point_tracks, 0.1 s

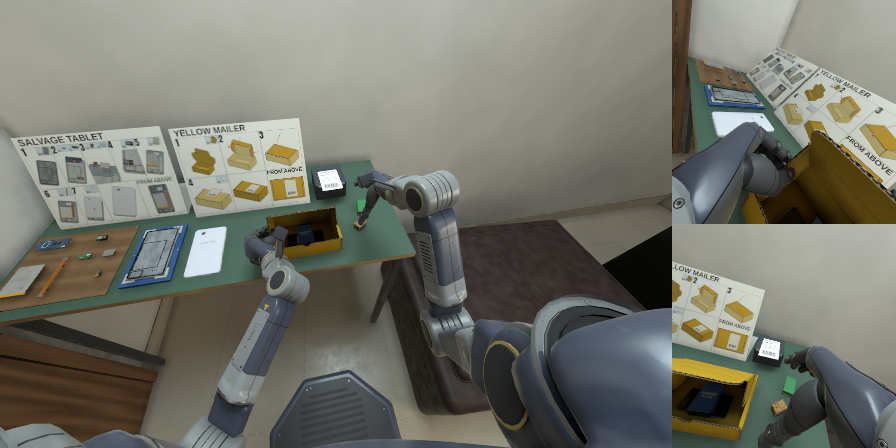R 65 -61 595, -39 45 81, -1 -88 48, 96, tips 15 -13 123, 21 106 124, 4 106 125, -13 107 122, -27 101 104. L -196 23 656, 7 -39 92, 99 10 -3, 0, tips 17 -39 124, 23 -52 126, 4 -51 125, -12 -48 120, -27 -49 109. Base. Camera 616, 0 -65 -76
0: (384.9, 171.5, 0.498)
1: (360.7, 219.0, 0.567)
2: (358.1, 182.8, 0.623)
3: (0.015, -0.013, 0.123)
4: (0.021, 0.106, 0.124)
5: (0.004, 0.106, 0.125)
6: (-0.013, 0.107, 0.122)
7: (-0.027, 0.101, 0.104)
10: (251.0, 251.7, 0.546)
11: (271.3, 231.3, 0.655)
12: (264.6, 230.5, 0.656)
13: (0.017, -0.039, 0.124)
14: (0.023, -0.052, 0.126)
15: (0.004, -0.051, 0.125)
16: (-0.012, -0.048, 0.120)
17: (-0.027, -0.049, 0.109)
base: (0.000, 0.000, 0.000)

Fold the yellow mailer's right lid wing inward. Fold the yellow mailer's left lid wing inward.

0: (367.0, 163.8, 0.485)
1: (351.9, 215.3, 0.557)
2: (345.7, 179.0, 0.612)
6: (-0.013, 0.106, 0.121)
7: (-0.028, 0.104, 0.102)
10: (251.0, 251.8, 0.546)
11: (271.4, 231.3, 0.655)
12: (264.7, 230.6, 0.656)
13: (0.012, -0.058, 0.116)
14: (0.019, -0.035, 0.119)
15: (0.004, -0.048, 0.124)
16: (-0.012, -0.047, 0.120)
